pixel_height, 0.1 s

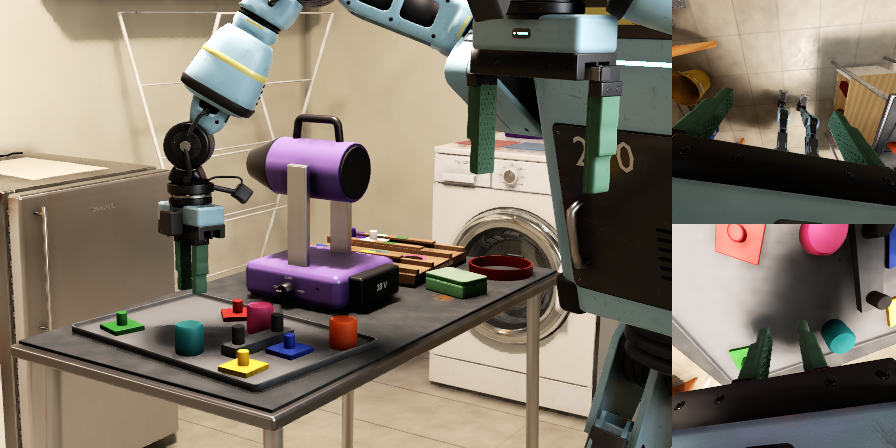R -214 403 1529, 0 100 -7, 66 -5 -75, 30. L 162 124 839, 0 100 0, -61 0 79, 110. Base. Camera 483, 0 20 98, 100 0 0

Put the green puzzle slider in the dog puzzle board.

R156285075500501506500 L535167360 B500500500
